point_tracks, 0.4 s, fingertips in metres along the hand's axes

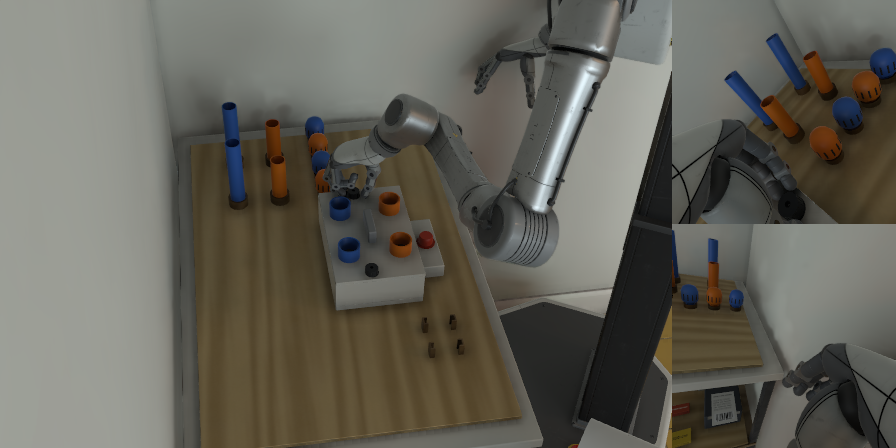R 377 -286 2051, -16 89 43, -87 -33 36, 104, tips 9 -10 133, 25 112 135, 7 113 135, -11 113 131. L 35 -69 1818, 2 72 69, 96 17 -20, 28, tips 15 -28 134, 26 -73 136, 7 -72 135, -11 -43 71. Base. Camera 2079, -1 -74 -68
0: (517.6, 42.2, 1.999)
1: (530.4, 102.5, 2.028)
2: (478.4, 86.7, 2.073)
3 thumb: (0.009, -0.010, 0.133)
4 index: (0.025, 0.112, 0.135)
5 middle: (0.007, 0.113, 0.135)
6 ring: (-0.011, 0.113, 0.131)
10: (352.4, 140.5, 1.735)
11: (364.6, 190.1, 1.813)
12: (341.2, 186.2, 1.823)
13 thumb: (0.015, -0.028, 0.134)
14 index: (0.026, -0.073, 0.136)
15 middle: (0.007, -0.072, 0.135)
16 ring: (-0.011, -0.043, 0.071)
base: (0.000, 0.000, 0.000)

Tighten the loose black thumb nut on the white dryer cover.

0: (517.7, 42.2, 1.999)
1: (530.6, 102.5, 2.028)
2: (478.6, 86.7, 2.073)
10: (352.4, 139.9, 1.736)
11: (364.3, 189.5, 1.814)
12: (341.2, 185.7, 1.824)
13 thumb: (0.015, -0.029, 0.134)
14 index: (0.025, -0.072, 0.135)
